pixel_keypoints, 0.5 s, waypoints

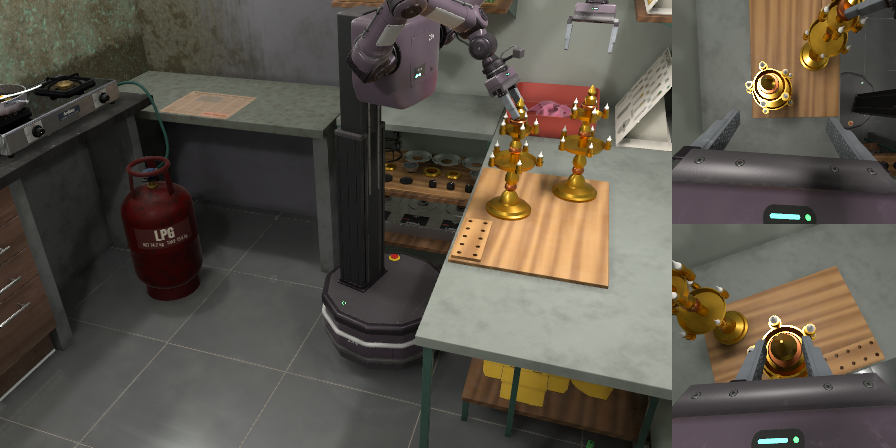R 517 -318 1761, 51 85 10, -59 43 -68, 44. L 745 -521 1839, -12 97 20, -90 -19 40, 110. Base. Camera 1763, -4 -86 -51

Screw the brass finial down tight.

R684269473686327500677337500 L758173500726233500773238500 B500500500
